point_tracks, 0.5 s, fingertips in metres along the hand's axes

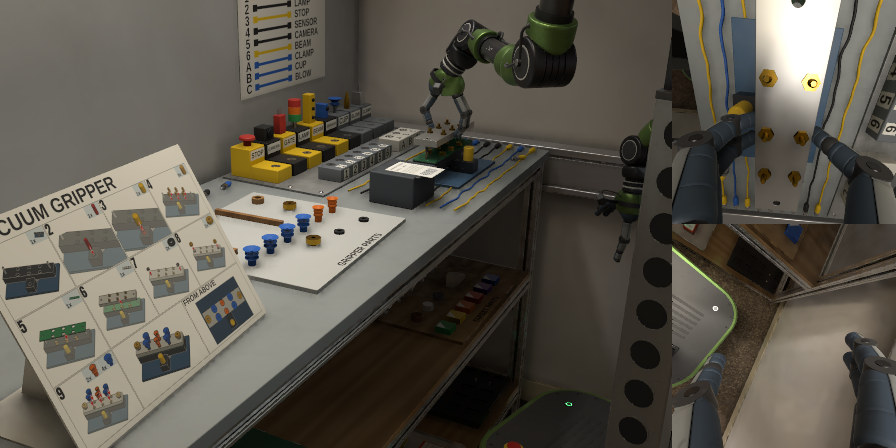R 698 23 1999, -15 64 75, -4 -76 65, 126, tips 0 -75 146, 12 74 147, -12 74 147. L 275 -238 1976, 2 94 33, -87 -15 47, 53, tips 0 36 145, 12 -35 146, -12 -35 147. Base. Camera 1440, 1 -94 -35
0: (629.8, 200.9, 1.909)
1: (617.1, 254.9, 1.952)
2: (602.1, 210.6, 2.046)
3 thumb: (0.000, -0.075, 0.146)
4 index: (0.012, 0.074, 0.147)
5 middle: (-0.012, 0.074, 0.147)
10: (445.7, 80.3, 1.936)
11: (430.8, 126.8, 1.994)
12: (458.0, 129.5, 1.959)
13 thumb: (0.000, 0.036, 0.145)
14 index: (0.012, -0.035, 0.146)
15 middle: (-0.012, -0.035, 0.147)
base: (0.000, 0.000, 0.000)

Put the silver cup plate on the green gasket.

0: (629.9, 200.9, 1.909)
1: (617.2, 254.9, 1.952)
2: (602.2, 210.6, 2.046)
10: (445.6, 81.5, 1.938)
11: (433.3, 128.2, 1.992)
12: (455.1, 130.5, 1.964)
13 thumb: (0.000, 0.000, 0.132)
14 index: (0.012, -0.006, 0.138)
15 middle: (-0.012, -0.006, 0.139)
